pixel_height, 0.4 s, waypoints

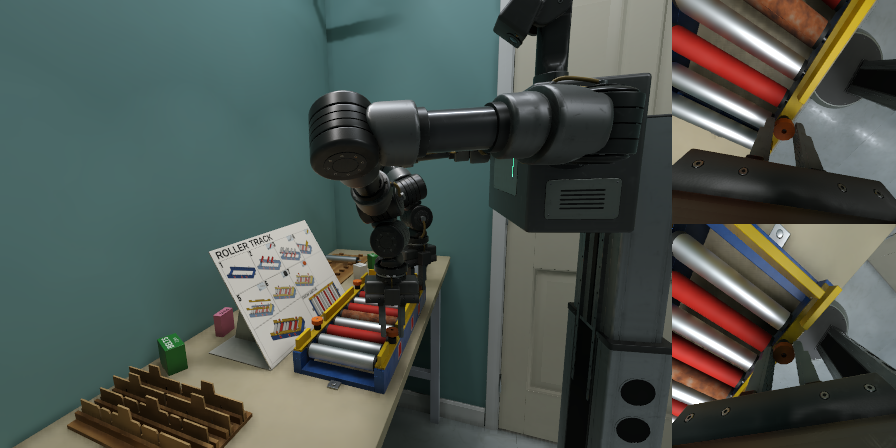R 219 369 936, 1 100 0, 90 0 44, 27. L 106 369 685, 0 100 0, 99 0 -12, 26. Base. Camera 452, -1 18 98, 100 5 0

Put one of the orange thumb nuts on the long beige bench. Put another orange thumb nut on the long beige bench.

R415285084499383501495 L391329084501384501496 B500500500
